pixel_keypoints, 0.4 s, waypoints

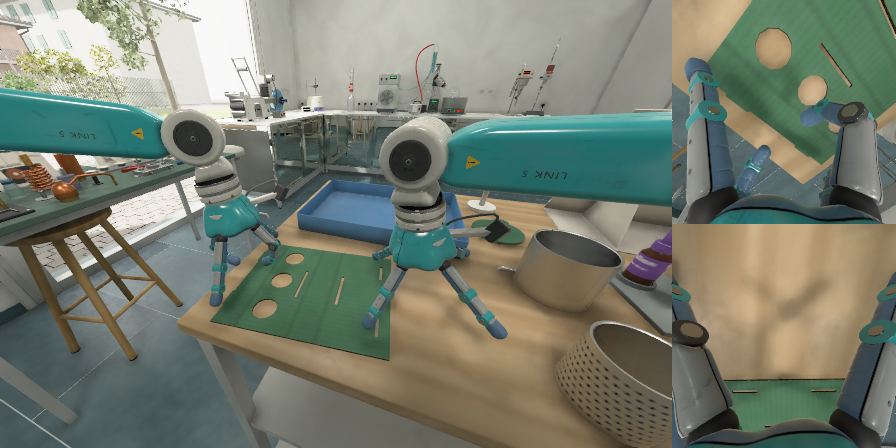R 132 107 344, 20 87 45, -83 39 -39, 126, tips 0 -105 99, 104 0 100, 0 104 100, -104 0 100. L -149 71 397, 18 88 45, 96 -5 -29, 47, tips 0 30 111, 90 0 114, 0 -30 111, -90 0 114. Base. Head 13 30. Camera 288, 0 -86 -50

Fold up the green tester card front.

R583510505615575507550650504t500500500i501500499m500501499r499500499 L389466500433559498399558502t500500500i504500496m500500500r495500496 B500500500
